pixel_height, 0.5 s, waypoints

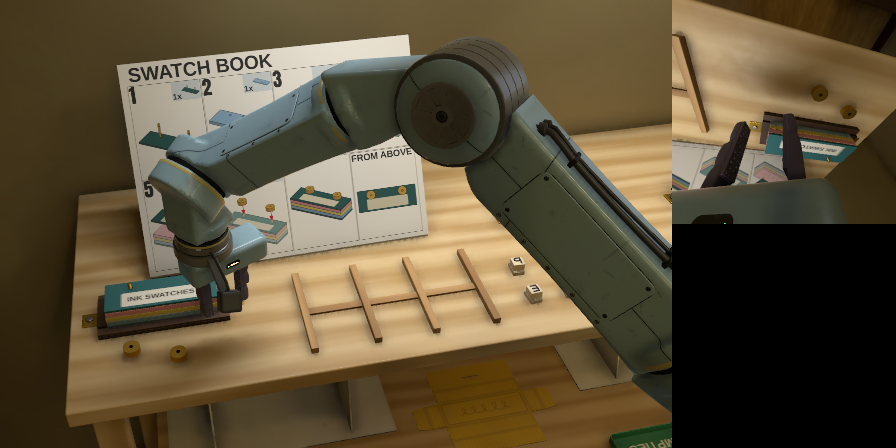R -157 693 722, -1 100 0, -79 -1 -61, 40. Base. Camera 763, 0 62 79, 100 0 0

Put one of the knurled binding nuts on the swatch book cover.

R209304070500500500500 B500610501
